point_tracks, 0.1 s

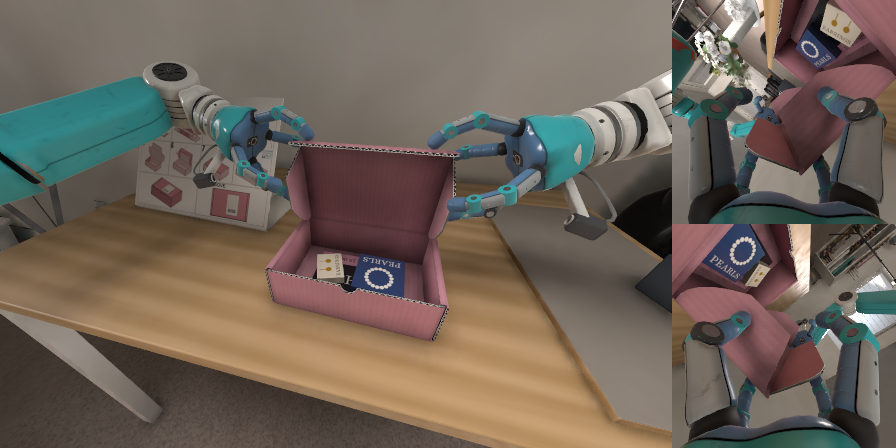R 137 -53 278, -90 26 34, -41 -75 -51, 91, tips 0 -53 123, 52 0 123, 0 51 123, -52 0 123. L -57 -82 321, 85 53 -9, -33 65 69, 91, tips 0 53 123, 51 0 123, 0 -51 123, -53 0 123. Base. Head 10 33. Camera 1045, 0 -84 -55
0: (567.2, 143.2, 0.237)
1: (451.9, 214.7, 0.306)
2: (437.6, 137.6, 0.250)
3: (0.000, -0.053, 0.123)
4: (0.052, 0.000, 0.123)
5: (0.000, 0.051, 0.123)
6: (-0.052, 0.000, 0.123)
10: (228.1, 125.4, 0.332)
11: (288.0, 194.7, 0.360)
12: (304.5, 130.0, 0.283)
13: (0.000, 0.053, 0.123)
14: (0.051, 0.000, 0.123)
15: (0.000, -0.051, 0.123)
16: (-0.053, 0.000, 0.123)
base: (0.000, 0.000, 0.000)
head: (0.173, 0.581)

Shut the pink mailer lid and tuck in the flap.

0: (572.1, 161.5, 0.229)
1: (450.9, 226.3, 0.305)
2: (440.4, 157.7, 0.236)
3: (0.000, -0.052, 0.123)
5: (0.000, 0.052, 0.123)
6: (-0.051, 0.000, 0.123)
10: (221.3, 137.4, 0.325)
11: (285.8, 204.3, 0.358)
12: (294.4, 147.0, 0.271)
14: (0.052, 0.000, 0.123)
15: (0.000, -0.052, 0.123)
16: (-0.051, 0.000, 0.123)
